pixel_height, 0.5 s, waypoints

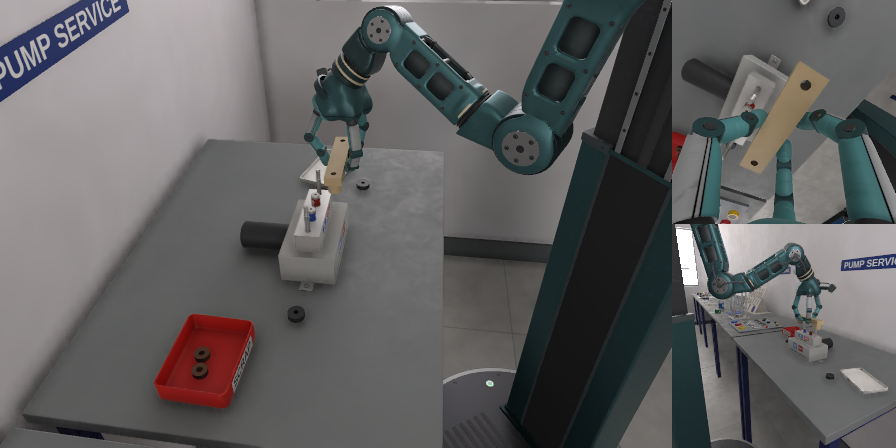R -1 510 830, 0 100 1, 99 0 -15, 33, tips 0 -30 152, 19 11 150, -20 11 150. Base. Camera 687, -2 62 78, 100 3 0

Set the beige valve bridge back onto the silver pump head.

R315166192499500500485t500518494i496488497m503489497 B500500500
